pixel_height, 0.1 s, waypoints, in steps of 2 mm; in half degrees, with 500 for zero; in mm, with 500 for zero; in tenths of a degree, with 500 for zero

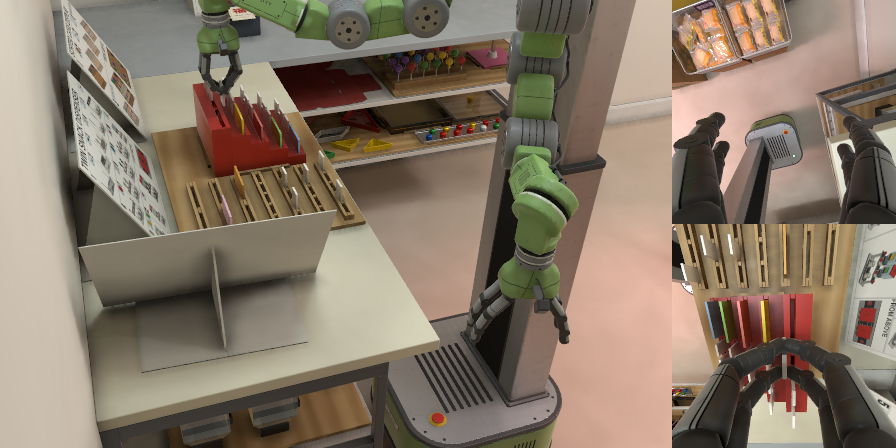R -252 800 1607, 1 100 0, -95 1 -32, 0, tips 19 -5 146, 18 6 146, -18 8 147, -18 -7 148. L 320 901 924, 0 100 0, -100 0 1, 126, tips 18 74 147, 18 -74 147, -18 -74 147, -18 74 147. Base. Camera 1872, 1 60 80, 100 -2 0

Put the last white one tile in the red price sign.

R211082530500500501500t500510495i500486493m500481491r500519491 L517328486501500500500 B500501500
